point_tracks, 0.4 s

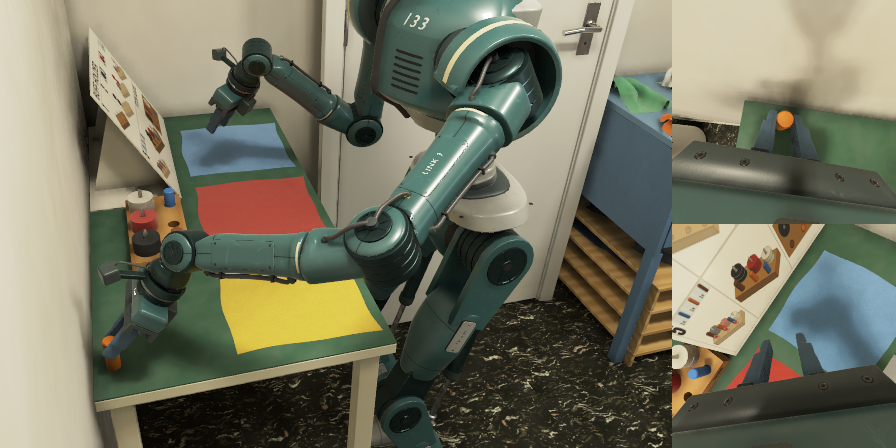R -266 -226 1530, -50 55 66, 46 -48 75, 34. L -347 187 1056, -63 71 32, -22 -56 80, 21. Base. Camera 1583, 4 -83 -55
0: (238.5, 85.9, 1.450)
1: (209.6, 127.0, 1.510)
2: (223.7, 118.3, 1.550)
10: (153.7, 291.1, 1.018)
11: (112.1, 334.1, 1.072)
12: (111.1, 352.5, 1.040)
base: (0.000, 0.000, 0.000)

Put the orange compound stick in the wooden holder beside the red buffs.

10: (158.1, 272.5, 1.007)
11: (115.7, 317.9, 1.060)
12: (114.9, 333.8, 1.031)
